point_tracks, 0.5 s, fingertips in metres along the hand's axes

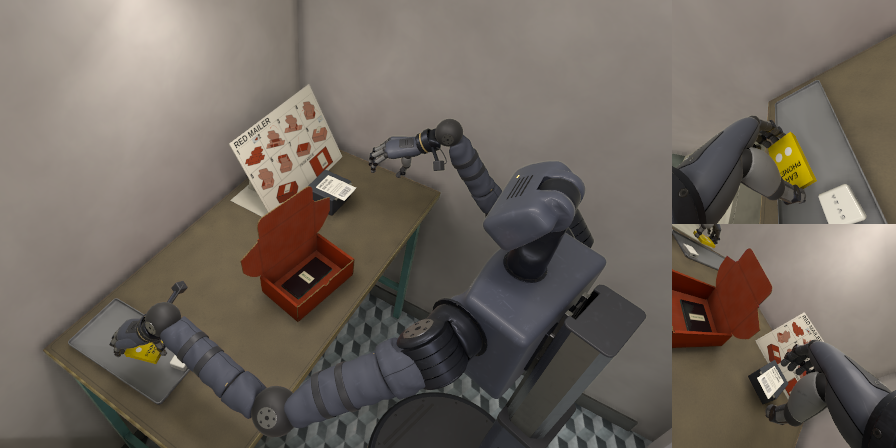R 149 -156 1454, -27 51 82, -96 -22 -17, 63, tips 15 8 125, 21 86 125, 4 86 125, -12 86 122, -27 88 109. L -474 303 1224, -4 68 73, 96 22 -15, 80, tips 15 2 125, 21 -93 126, 4 -93 126, -13 -93 121, -28 -90 109. Base. Camera 2019, 2 -69 -73
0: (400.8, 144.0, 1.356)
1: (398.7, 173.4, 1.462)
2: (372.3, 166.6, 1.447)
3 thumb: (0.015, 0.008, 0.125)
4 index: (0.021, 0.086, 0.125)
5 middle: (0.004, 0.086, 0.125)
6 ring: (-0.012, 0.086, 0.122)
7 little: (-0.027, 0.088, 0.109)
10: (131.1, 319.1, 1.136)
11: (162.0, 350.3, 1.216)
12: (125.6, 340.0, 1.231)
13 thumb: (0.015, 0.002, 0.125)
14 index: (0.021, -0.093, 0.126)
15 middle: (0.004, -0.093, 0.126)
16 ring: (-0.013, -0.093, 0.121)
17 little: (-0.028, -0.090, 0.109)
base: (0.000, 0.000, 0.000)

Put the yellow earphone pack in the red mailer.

0: (400.7, 144.1, 1.356)
1: (398.5, 173.4, 1.462)
2: (372.2, 166.7, 1.447)
4 index: (0.021, 0.085, 0.125)
10: (171.7, 294.3, 1.133)
11: (197.7, 326.5, 1.214)
12: (167.0, 316.8, 1.230)
13 thumb: (0.015, -0.007, 0.126)
14 index: (0.021, -0.089, 0.126)
15 middle: (0.004, -0.090, 0.126)
16 ring: (-0.013, -0.091, 0.122)
